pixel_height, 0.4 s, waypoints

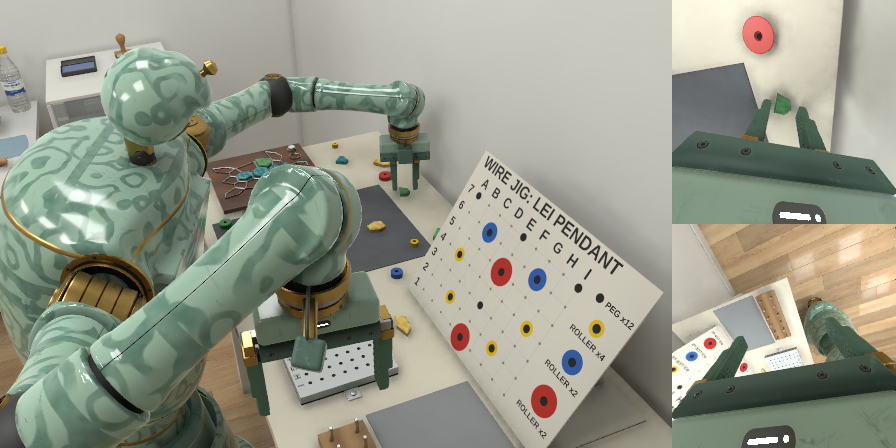R -40 498 445, 0 100 1, -97 1 -23, 110. L 119 787 1311, 2 100 -1, 100 -2 -3, 36. Base. Camera 812, -3 56 83, 100 5 0

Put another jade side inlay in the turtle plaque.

R322386314 L404186016500500500500 B500500500
